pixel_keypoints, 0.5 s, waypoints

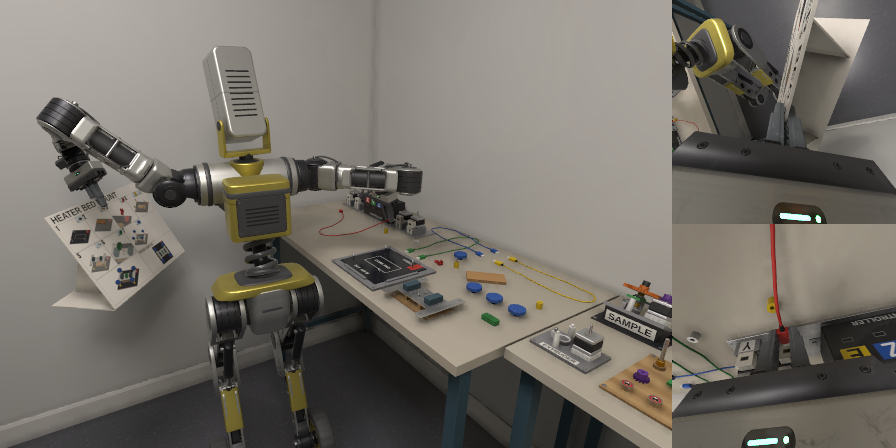R 214 -23 1652, 26 86 44, -49 -27 83, 15. L -723 -62 1272, 47 88 6, -86 44 26, 3. Base. Camera 573, 0 -95 -32

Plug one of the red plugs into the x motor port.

R549449504557491507554488500 L247417500264470499268466501 B499500500
